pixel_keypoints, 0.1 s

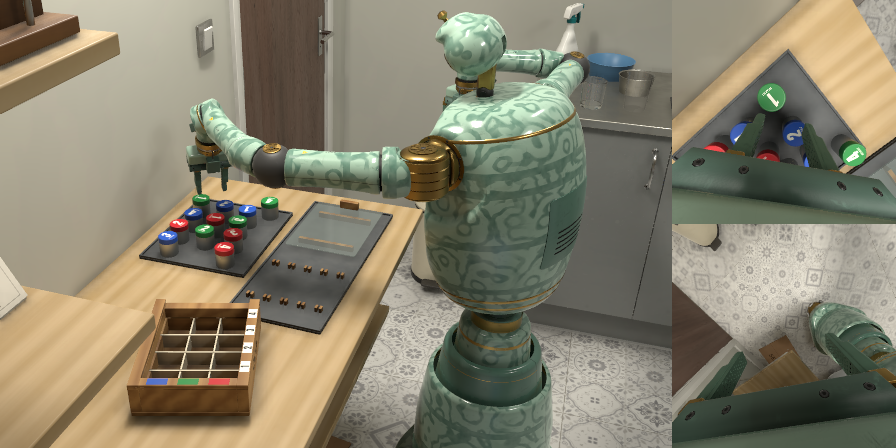R 361 -264 2205, -1 88 48, 72 34 -61, 110. L -315 -94 1974, -7 75 66, 95 -15 28, 53. Base. Camera 1820, 1 -88 -48

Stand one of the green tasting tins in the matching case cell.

R629299500 L369394503384443508355448508 B500500500
